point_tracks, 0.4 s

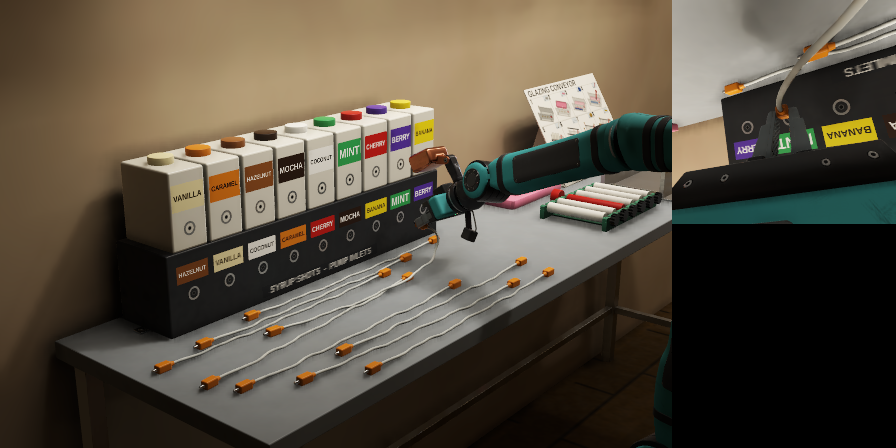R 198 -7 2086, -51 36 78, -77 20 -60, 14. Camera 700, -2 -95 -30
0: (456.2, 199.7, 1.992)
1: (428.7, 218.4, 2.096)
2: (417.9, 221.3, 2.075)

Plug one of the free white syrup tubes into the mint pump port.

0: (457.1, 194.7, 2.020)
1: (422.6, 214.9, 2.111)
2: (417.3, 216.9, 2.097)
